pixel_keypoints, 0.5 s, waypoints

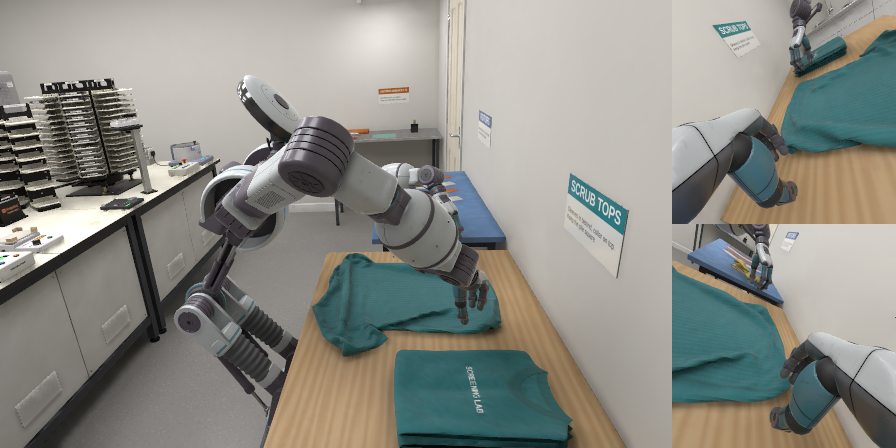R 368 237 1213, 15 89 44, 60 -43 67, 51, tips 21 22 153, 30 94 154, 6 94 154. L 429 47 1706, 13 97 22, -35 -17 92, 46, tips 21 -25 153, 30 -92 154, 6 -91 155. Base. Camera 763, -7 -94 -35

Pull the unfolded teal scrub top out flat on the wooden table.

R630571526628637517630618522t500502500i500497500m500498500 L609485467607526469611533478t500491498i500506499m500504499 B500500500
